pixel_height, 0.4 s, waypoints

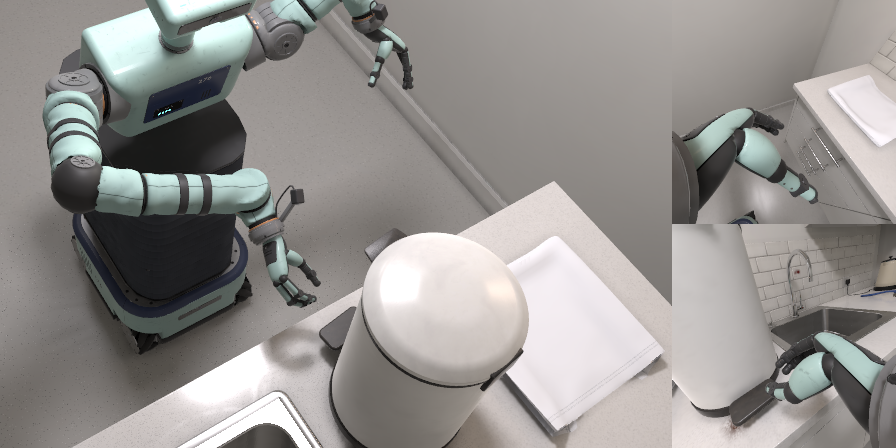R 152 1297 733, 81 53 -26, -27 -6 -96, 23, tips 13 22 105, 18 57 105, 3 57 105. L 284 1179 1135, 6 68 -73, -82 -38 -43, 81, tips 13 10 103, 18 -89 104, 3 -89 105. Camera 1420, 12 82 56, 99 -15 0

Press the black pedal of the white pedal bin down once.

R331302105500500500489t500506500i500493500m500495500 L390082240500500500500
